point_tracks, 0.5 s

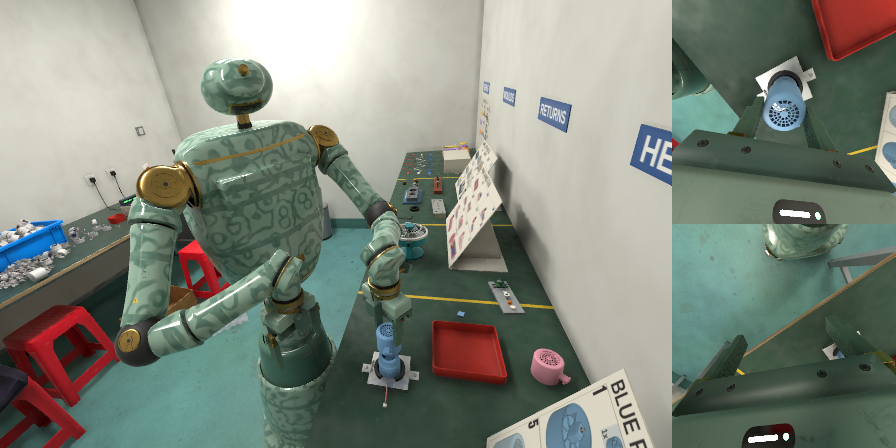R -86 285 711, 12 90 42, 64 -40 66, 110. L 122 252 708, 13 89 44, 55 30 -78, 54. Base. Camera 669, -13 -90 -42
0: (289.0, 304.2, 0.660)
1: (277.3, 363.7, 0.669)
2: (317.3, 327.0, 0.754)
10: (384.1, 290.2, 0.656)
11: (398.5, 340.4, 0.680)
12: (376.7, 322.2, 0.737)
base: (0.000, 0.000, 0.000)

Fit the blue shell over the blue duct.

0: (289.2, 303.9, 0.661)
1: (277.5, 363.3, 0.669)
2: (317.4, 326.7, 0.755)
10: (382.8, 292.7, 0.653)
11: (396.8, 343.0, 0.677)
12: (376.0, 325.0, 0.733)
